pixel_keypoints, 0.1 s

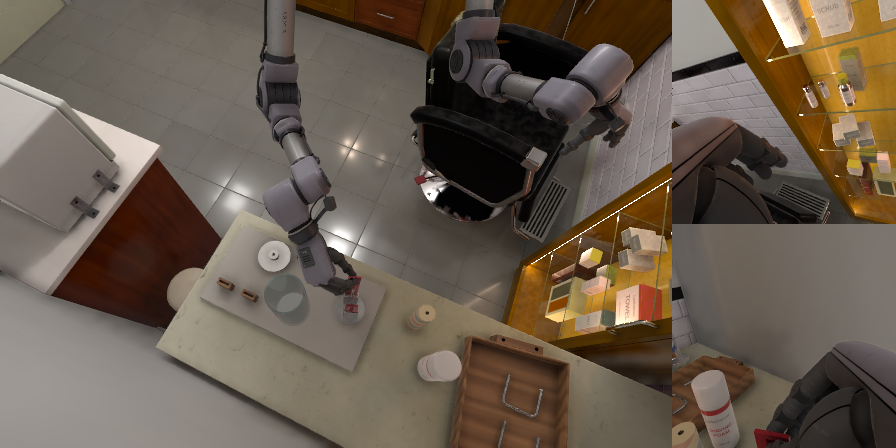R 33 117 803, 66 38 65, -5 88 -47, 0, tips 15 40 124, 21 55 125, 5 54 125, -12 43 56, -28 40 50. L 554 -173 811, -1 51 86, -96 24 -16, 96, tips 15 12 123, 26 -105 124, 5 -106 125, -16 -106 122, -40 -102 103. Base. Camera 1054, 0 -40 -92

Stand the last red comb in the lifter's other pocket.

R476553509514570509514588506t502510497i500495498m500495498r500500500l500500501 L787317500 B500500500
